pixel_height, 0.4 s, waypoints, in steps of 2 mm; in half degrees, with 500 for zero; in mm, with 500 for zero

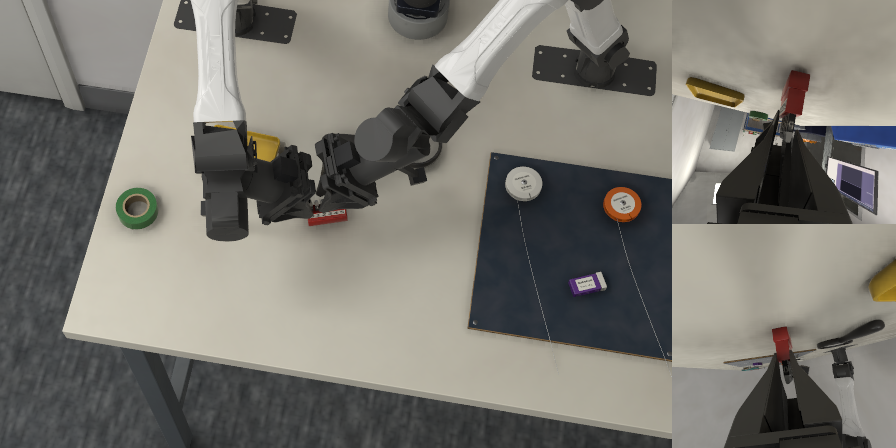R -50 1484 771, 77 63 10, -13 0 99, 14. L -19 1461 775, -80 59 -13, 17 2 -99, 24. Camera 2323, 0 89 45, 100 0 0

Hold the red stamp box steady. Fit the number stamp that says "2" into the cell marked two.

R304209420500500500526 L334192438501499497516
